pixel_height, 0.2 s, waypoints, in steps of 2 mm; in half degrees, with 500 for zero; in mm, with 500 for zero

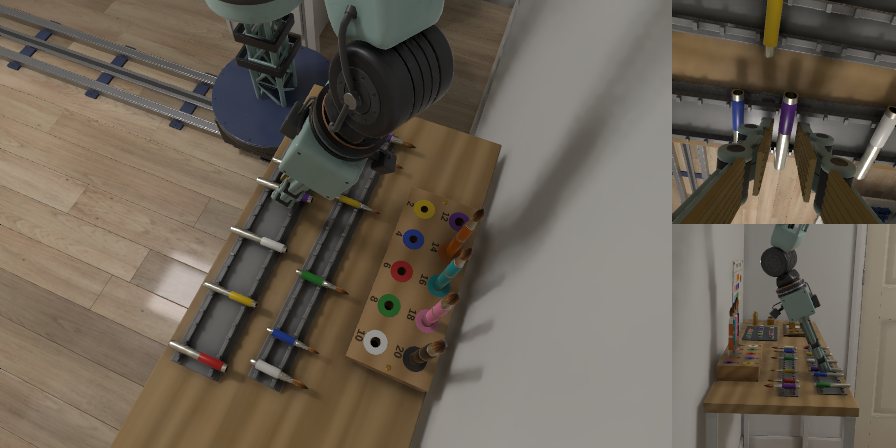R -85 588 321, -39 91 16, -38 0 -92, 25. Camera 1427, -1 92 39, 100 1 0

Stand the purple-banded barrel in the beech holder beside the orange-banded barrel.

R288186419500500500475
